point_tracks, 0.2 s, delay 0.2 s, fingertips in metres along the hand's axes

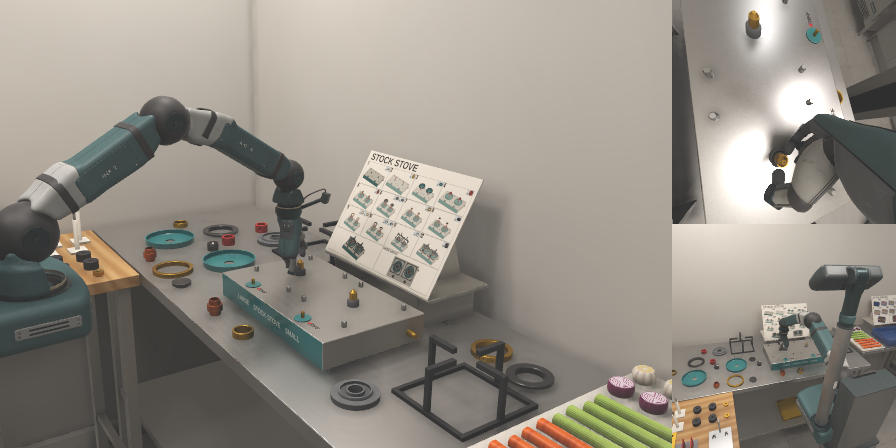R -91 99 1721, 19 60 78, -27 79 -55, 15, tips 18 26 106, 18 68 108, 6 44 67. Base. Camera 695, 1 -96 -29
0: (287.5, 234.4, 1.628)
1: (301.2, 256.6, 1.731)
2: (297.0, 268.1, 1.712)
3 thumb: (0.018, 0.026, 0.106)
4 index: (0.018, 0.068, 0.108)
5 middle: (0.006, 0.044, 0.067)
base: (0.000, 0.000, 0.000)

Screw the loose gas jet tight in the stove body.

0: (311.8, 234.2, 1.631)
1: (294.9, 257.2, 1.726)
2: (300.3, 268.4, 1.710)
4 index: (0.018, 0.067, 0.108)
5 middle: (0.006, 0.044, 0.073)
